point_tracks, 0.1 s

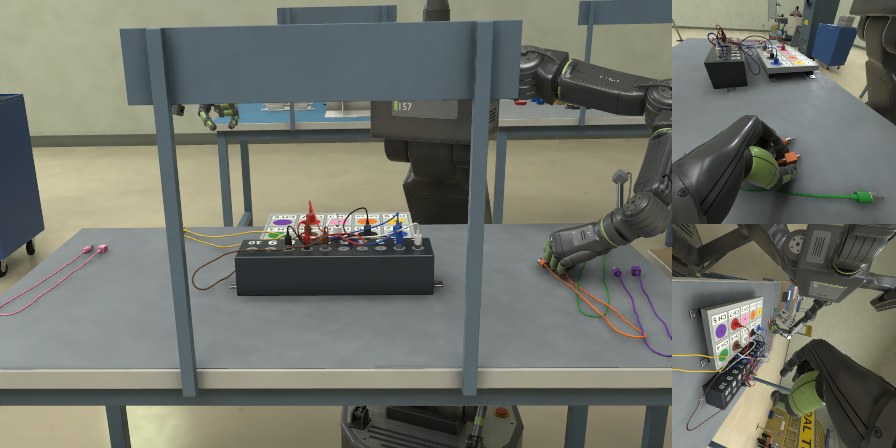R -252 -220 1537, 24 73 -64, 97 -11 23, 13, tips 15 27 124, 15 66 125, 6 43 74, -10 40 66, -22 39 59. L 457 75 1410, 6 53 84, 100 -1 -6, 7, tips 16 -30 125, 15 -62 125, 6 -44 74, -10 -40 66, -21 -39 59. Base. Camera 530, -2 -95 -31
0: (214.2, 90.5, 1.613)
1: (213.6, 124.3, 1.533)
2: (228.5, 123.1, 1.540)
3: (0.015, 0.027, 0.124)
4: (0.015, 0.066, 0.125)
5: (0.006, 0.043, 0.074)
6: (-0.010, 0.040, 0.066)
7: (-0.022, 0.039, 0.059)
10: (574.0, 228.9, 1.308)
11: (567.0, 260.0, 1.409)
12: (553.2, 260.0, 1.411)
13: (0.016, -0.030, 0.125)
14: (0.015, -0.062, 0.125)
15: (0.006, -0.044, 0.074)
16: (-0.010, -0.040, 0.066)
17: (-0.021, -0.039, 0.059)
base: (0.000, 0.000, 0.000)

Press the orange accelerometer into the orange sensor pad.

0: (214.3, 90.5, 1.613)
1: (213.7, 124.2, 1.532)
2: (228.6, 123.1, 1.540)
5: (0.006, 0.044, 0.074)
6: (-0.010, 0.040, 0.067)
10: (574.0, 229.0, 1.309)
11: (565.0, 260.1, 1.409)
12: (555.0, 260.1, 1.411)
13: (0.015, -0.036, 0.124)
14: (0.015, -0.057, 0.125)
